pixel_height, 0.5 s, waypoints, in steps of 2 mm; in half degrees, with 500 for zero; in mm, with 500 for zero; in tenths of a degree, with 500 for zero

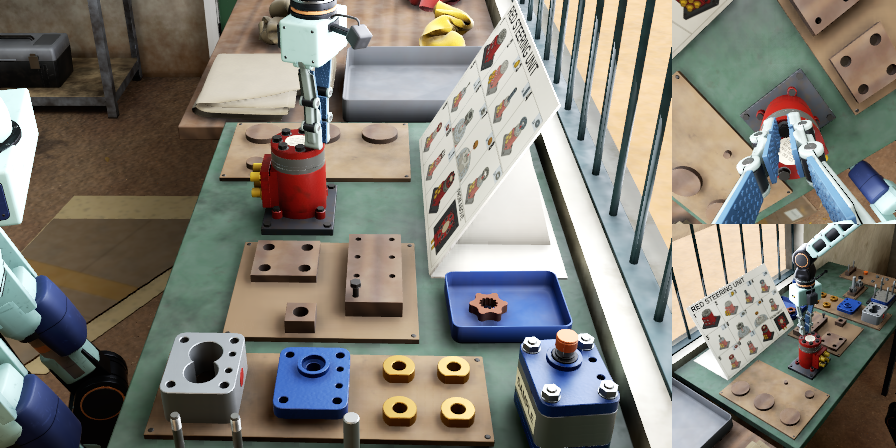R -40 558 1140, -1 100 1, -43 0 -90, 12. Base. Camera 1527, -1 53 85, 100 2 0

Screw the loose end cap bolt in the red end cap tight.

R318130484500438499515 B500500500
